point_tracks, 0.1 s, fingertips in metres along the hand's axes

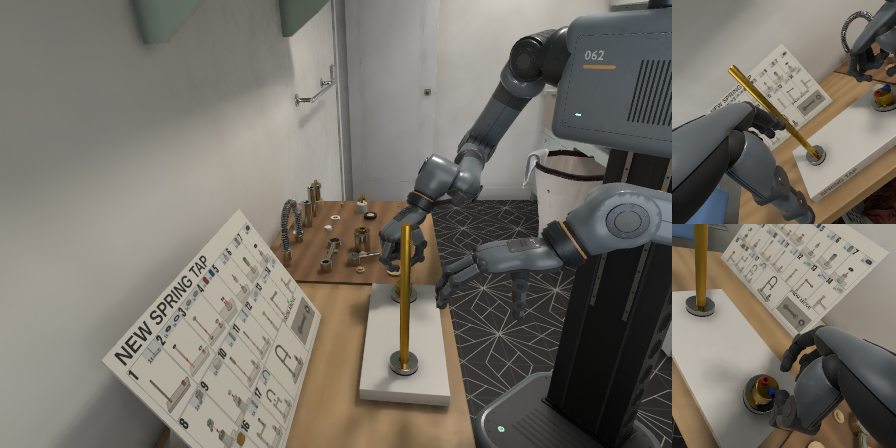R 149 98 889, 12 95 28, -95 19 -25, 12, tips 17 26 108, 26 67 109, 6 44 75, -13 40 66. L 224 119 623, -20 86 47, 95 28 -11, 96, tips 17 13 122, 29 -106 123, 6 -107 125, -18 -107 121. Base. Camera 570, -6 -90 -42
0: (398.3, 215.2, 0.856)
1: (408.8, 265.6, 0.893)
2: (395.5, 268.7, 0.885)
3 thumb: (0.017, 0.026, 0.108)
4 index: (0.026, 0.067, 0.109)
5 middle: (0.006, 0.044, 0.075)
6 ring: (-0.013, 0.040, 0.066)
10: (510.4, 234.3, 0.567)
11: (516.9, 311.4, 0.616)
12: (442.5, 288.9, 0.629)
13 thumb: (0.017, 0.013, 0.122)
14 index: (0.029, -0.106, 0.123)
15 middle: (0.006, -0.107, 0.125)
16 ring: (-0.018, -0.107, 0.121)
base: (0.000, 0.000, 0.000)

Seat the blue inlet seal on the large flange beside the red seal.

0: (398.2, 215.4, 0.856)
1: (409.3, 265.6, 0.894)
2: (395.0, 269.0, 0.885)
3 thumb: (0.017, 0.022, 0.112)
4 index: (0.026, 0.072, 0.115)
5 middle: (0.006, 0.044, 0.074)
10: (510.3, 234.4, 0.567)
11: (516.8, 311.5, 0.616)
12: (442.4, 289.0, 0.629)
